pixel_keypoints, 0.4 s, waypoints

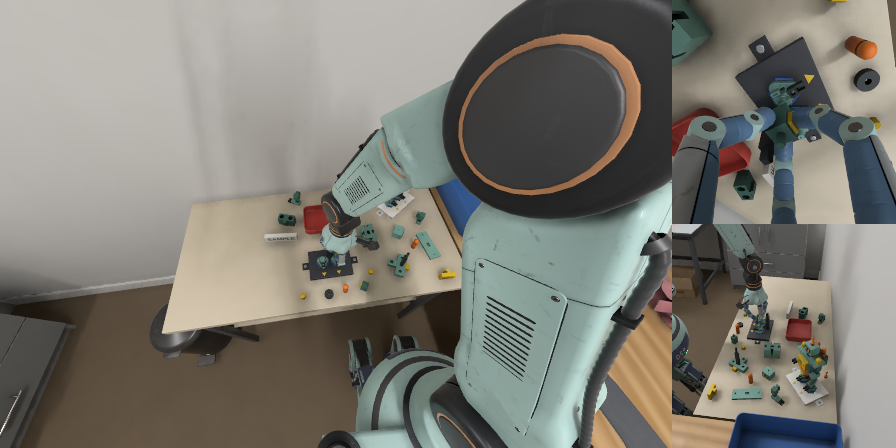R 4 82 669, -5 49 87, -77 54 -35, 20, tips 0 -18 146, 15 8 146, -16 9 146. Base. Camera 705, 0 -53 -85

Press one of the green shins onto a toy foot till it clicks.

R503514502504536499497544507t500506498i494497497m508493495
